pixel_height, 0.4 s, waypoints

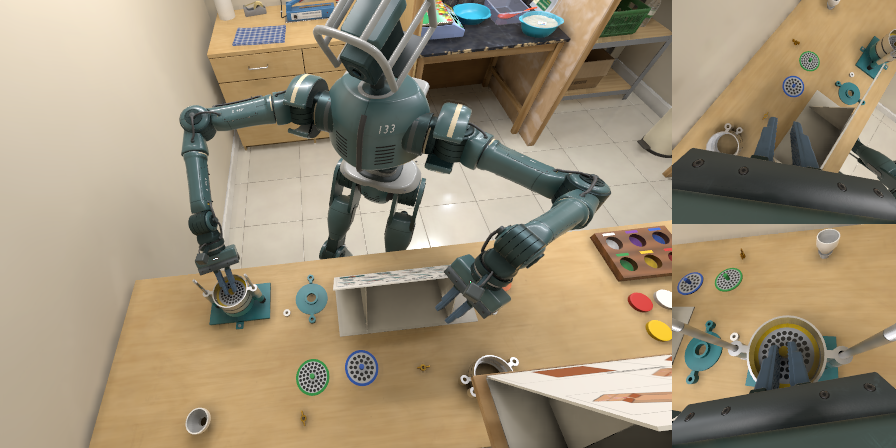R -363 866 368, 23 75 -62, -94 -1 -35, 13. L 195 666 221, -42 87 -24, -50 0 87, 20. Base. Camera 983, -5 83 56, 100 6 0

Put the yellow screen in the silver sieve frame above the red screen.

R229288112500500500488 L446310318 B500500500
